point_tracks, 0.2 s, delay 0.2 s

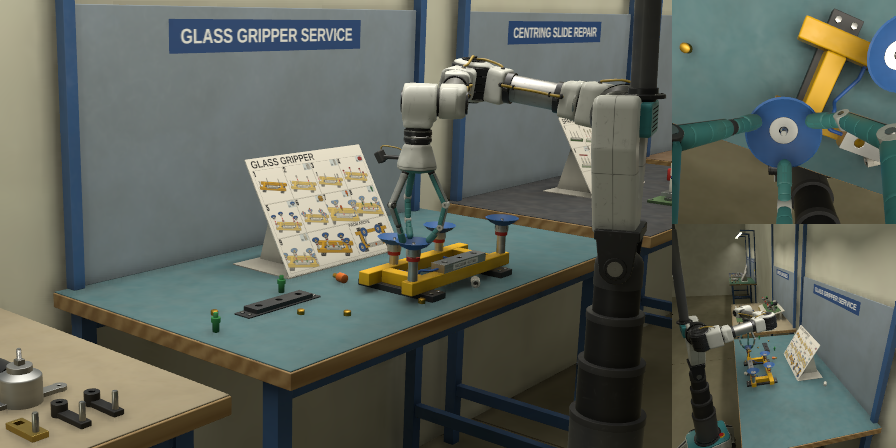R 168 28 2140, -2 98 21, 76 -12 63, 51, tips 0 -32 199, 28 15 199, -27 17 199. Base. Camera 618, 2 -98 -21
0: (415.2, 181.0, 2.115)
1: (401.3, 238.1, 2.117)
2: (424.8, 233.9, 2.162)
3: (0.000, -0.032, 0.199)
4: (0.028, 0.015, 0.199)
5: (-0.027, 0.017, 0.199)
base: (0.000, 0.000, 0.000)

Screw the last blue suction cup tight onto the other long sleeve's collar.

0: (414.9, 182.8, 2.116)
1: (396.2, 236.0, 2.155)
2: (430.0, 239.6, 2.126)
3: (0.000, -0.034, 0.200)
4: (0.029, 0.017, 0.199)
5: (-0.030, 0.016, 0.200)
